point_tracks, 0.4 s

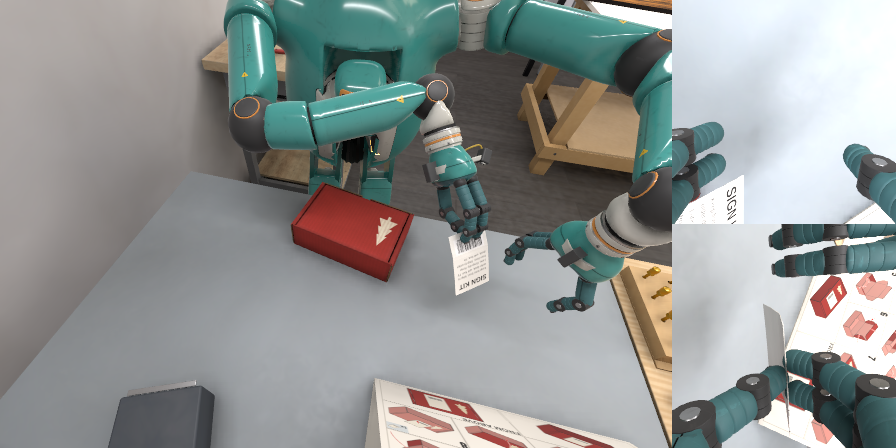R 224 15 529, 29 95 9, 28 1 -96, 0, tips 0 -6 145, 12 8 146, -12 8 146. L 343 96 530, -10 52 85, 42 79 -44, 79, tips 0 49 146, 12 -47 147, -12 -47 147. Base. Camera 607, 2 -63 -78
0: (447.7, 163.8, 0.518)
1: (461.3, 231.2, 0.539)
2: (469.3, 231.7, 0.519)
3: (0.000, -0.006, 0.145)
4: (0.012, 0.008, 0.146)
5: (-0.012, 0.008, 0.146)
10: (589.4, 246.9, 0.428)
11: (554.8, 304.8, 0.508)
12: (514.6, 254.7, 0.552)
13: (0.000, 0.049, 0.146)
14: (0.012, -0.047, 0.147)
15: (-0.012, -0.047, 0.147)
base: (0.000, 0.000, 0.000)

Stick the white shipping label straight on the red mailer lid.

0: (453.8, 162.7, 0.520)
1: (467.4, 229.9, 0.541)
2: (475.6, 230.2, 0.522)
3: (0.000, 0.000, 0.142)
4: (0.012, 0.001, 0.144)
5: (-0.012, 0.001, 0.143)
10: (589.8, 246.5, 0.427)
11: (555.3, 304.9, 0.507)
12: (514.8, 254.5, 0.551)
13: (0.000, 0.048, 0.146)
